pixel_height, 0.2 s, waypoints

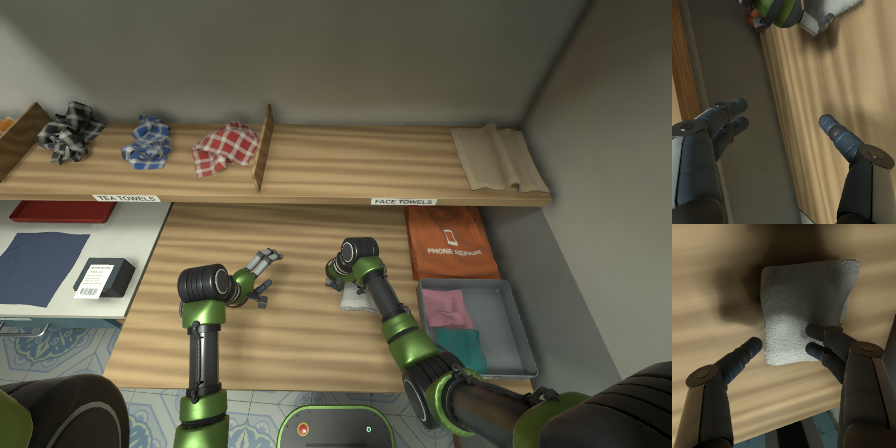R 41 909 398, 22 98 -2, 97 -22 -9, 47, tips 0 -33 146, 12 32 147, -12 31 146. L -174 744 379, 48 54 69, -31 84 -44, 78, tips 0 48 146, 12 -47 147, -12 -47 147. Base. Head 0 54. Camera 968, 0 81 58, 100 0 0

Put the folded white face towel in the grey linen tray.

R348287058500507502499t500500499i500500500m500500500 L270269224500500500501t500500500i500500500m500500500 B500500500 E500500
